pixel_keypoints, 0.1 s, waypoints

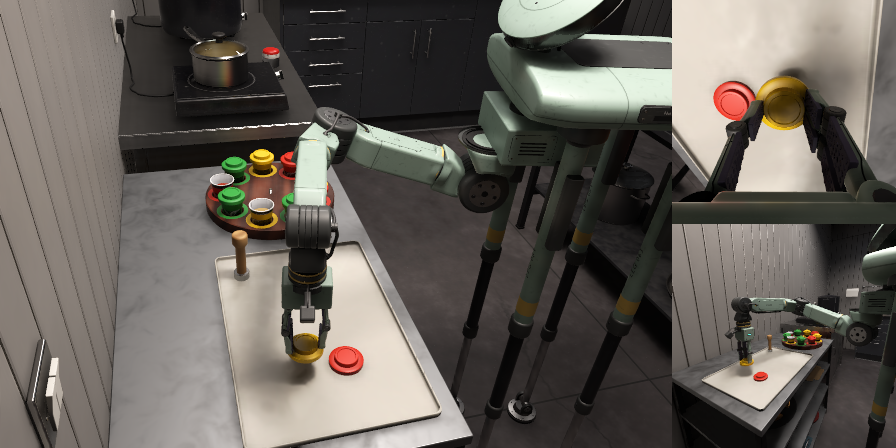R -54 205 1049, -5 82 57, -100 -1 -6, 45. Base. Camera 1657, 5 -82 -57

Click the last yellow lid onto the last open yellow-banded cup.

R462530518478609517446609518 B500500500
